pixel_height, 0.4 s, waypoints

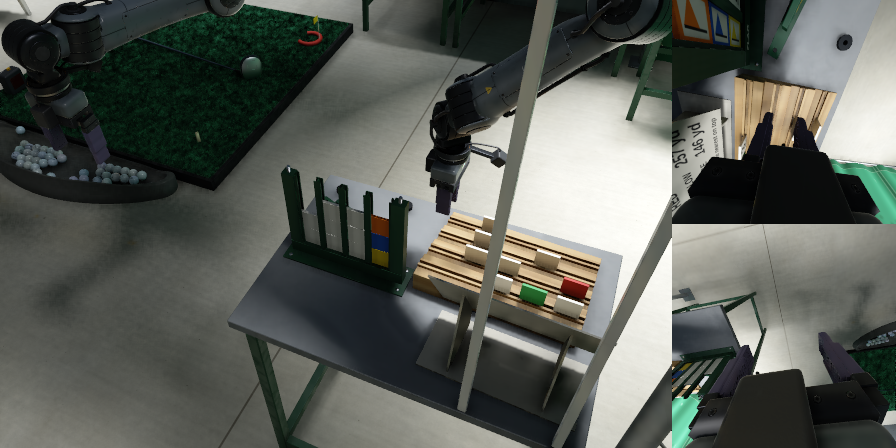R -512 665 859, 0 100 0, -90 0 43, 94. L 179 852 869, 0 100 0, 46 0 89, 32. Base. Camera 1022, -4 72 69, 100 6 0

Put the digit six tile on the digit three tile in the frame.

R079147357 L487223100500501500500 B500500500
